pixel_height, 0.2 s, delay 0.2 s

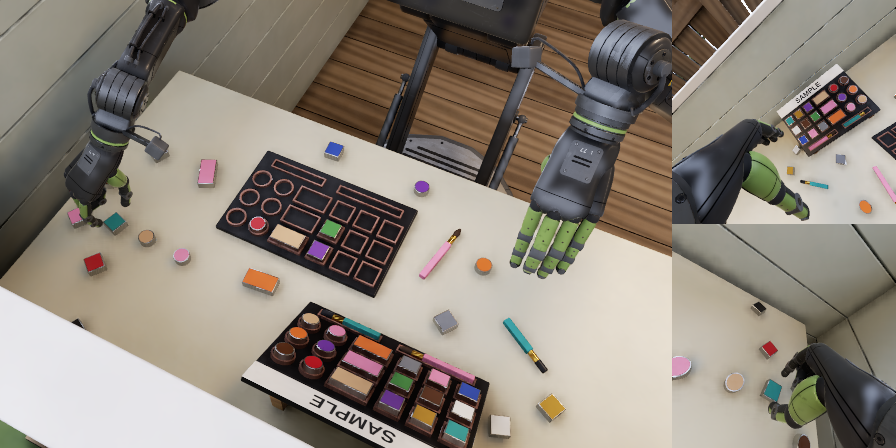R -389 916 588, 0 100 0, -69 0 -72, 26, tips 15 18 124, 15 75 125, 6 43 74, -10 40 66, -21 39 59. L 248 672 411, 0 100 0, 45 0 89, 96, tips 15 12 123, 21 -106 124, 4 -106 125, -13 -107 122, -28 -104 102. Base. Camera 965, 0 85 52, 100 0 0

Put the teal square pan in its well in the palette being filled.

R108211044500500501501t500499500i500500500m500500499r500500500l500500500 L536223293 B500500500
